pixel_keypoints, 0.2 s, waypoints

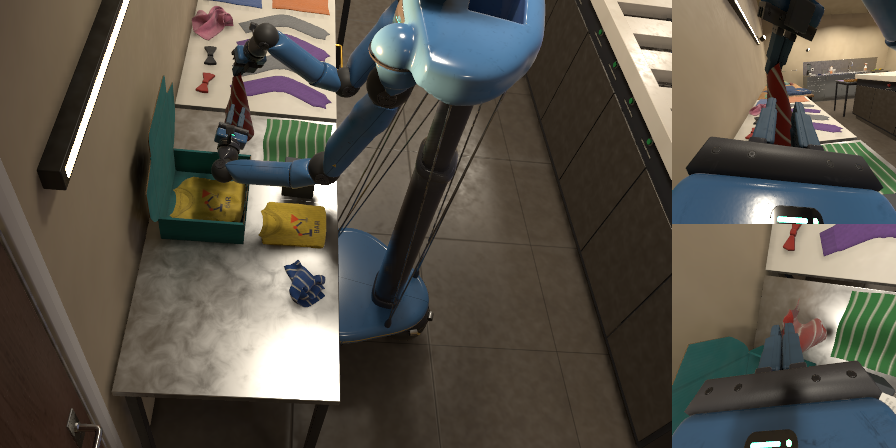R -319 -496 2014, -51 26 82, 84 -7 54, 6. L -316 -361 1982, 11 -89 45, 93 25 28, 24. Base. Camera 1653, 13 -60 -79

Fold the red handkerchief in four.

R417243497398265499402264496 B500500500
